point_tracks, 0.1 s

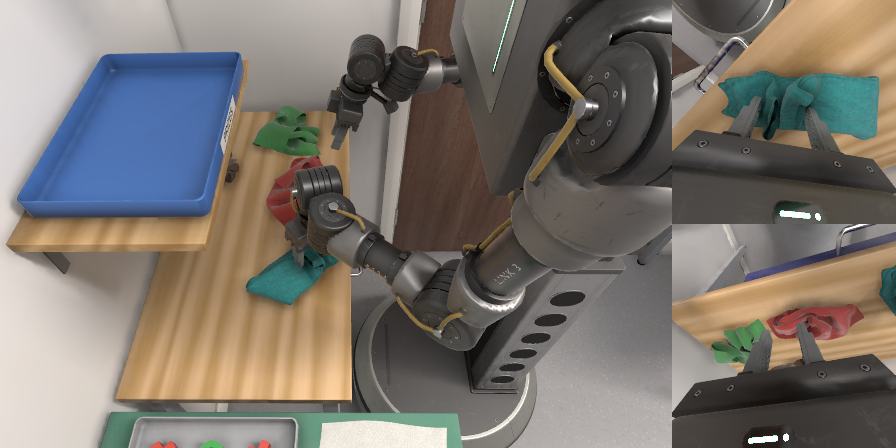R 1 -200 1024, -28 58 76, -1 79 -61, 36. L -48 61 932, -8 59 80, -79 45 -41, 61. Base. Camera 1557, -2 -61 -79
0: (351.6, 94.9, 0.933)
1: (335.8, 128.7, 1.041)
2: (335.5, 144.8, 1.007)
10: (314.7, 217.5, 0.836)
11: (296.2, 261.1, 0.915)
12: (327.5, 242.7, 0.949)
base: (0.000, 0.000, 0.000)

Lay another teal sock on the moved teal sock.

0: (351.7, 94.9, 0.933)
1: (335.9, 128.7, 1.041)
2: (335.5, 144.8, 1.007)
10: (321.6, 213.5, 0.842)
11: (302.7, 257.1, 0.921)
12: (333.5, 239.0, 0.955)
